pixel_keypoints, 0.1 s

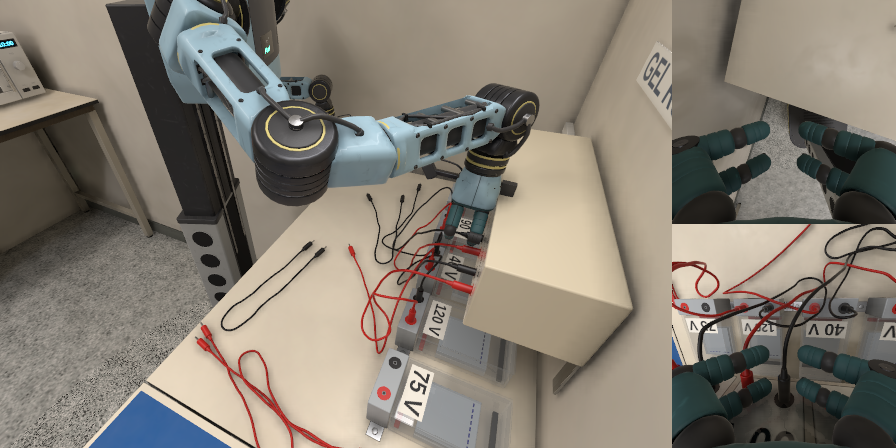R 217 28 585, -8 84 53, 44 -45 78, 24, tips 19 -20 109, 19 20 109, -19 21 109, -19 -21 109. L -12 -230 1121, 15 78 60, -13 62 -77, 24, tips 19 20 109, 19 -20 109, -19 -20 109, -19 20 109. Base. Camera 580, -2 -78 -63

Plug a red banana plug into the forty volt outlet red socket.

R642427497618531494623510501t500500500i500500500m500499500r500500500 L490346500495403496496392503t500500500i500500500m500499500r500500500 B500500500
